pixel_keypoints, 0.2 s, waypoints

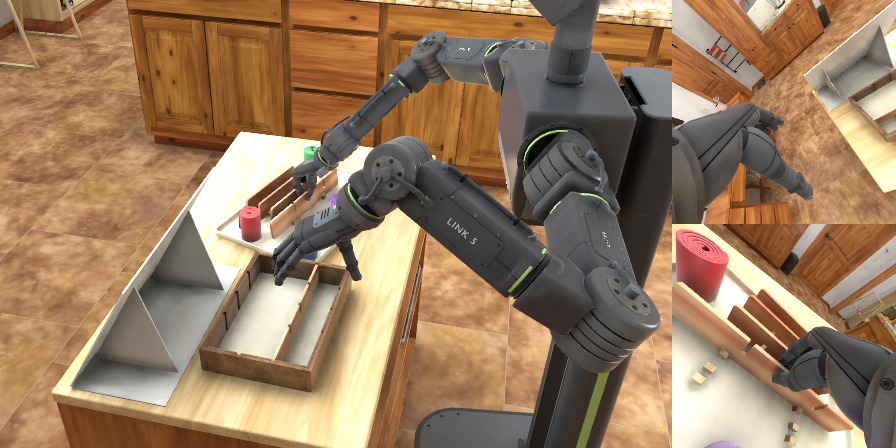R -77 -71 1851, -1 82 57, -86 -30 41, 2, tips 12 33 105, 17 47 106, 3 47 106, -8 34 55, -18 33 50. L -23 65 985, -1 82 57, 100 6 -6, 81, tips 13 10 103, 18 -89 104, 3 -90 105, -11 -90 102, -24 -88 86. Base. Camera 1809, 1 -82 -57

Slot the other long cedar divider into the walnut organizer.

R468395500471457501466455499t501510497i500493498m500497498r500500500l500500499 L482458500 B500500500
